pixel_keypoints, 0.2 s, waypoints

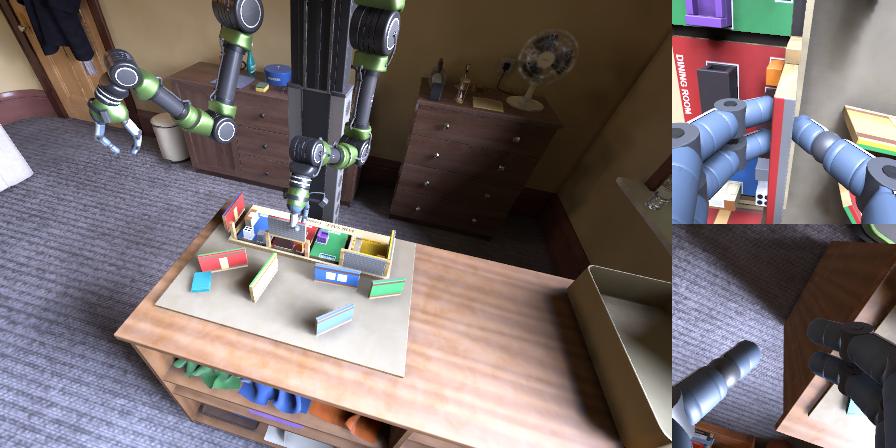R -641 -230 944, -8 73 68, 95 -15 28, 30, tips 0 -24 146, 12 23 146, -12 23 147. L -117 2 962, -9 67 74, -26 70 -66, 7, tips 0 12 145, 12 -13 146, -12 -12 147. Base. Camera 825, 8 -73 -68

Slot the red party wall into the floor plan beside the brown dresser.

R273328500282387501296385499t500500500i500500500m500500500 L461465515460509517462503510t500490496i500508497m500509496 B500500500
